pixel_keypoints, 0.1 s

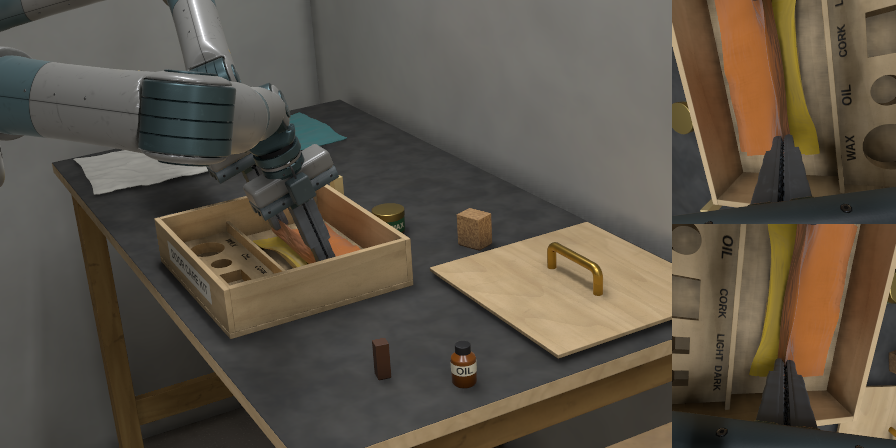R -16 52 1685, 35 80 48, 83 -50 24, 3. L -97 -7 1845, 35 81 48, -83 50 -24, 2. Base. Camera 741, -9 -92 -38

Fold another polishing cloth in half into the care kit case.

R448470499475568500486557499 L402418498429508500438500499 B500500500
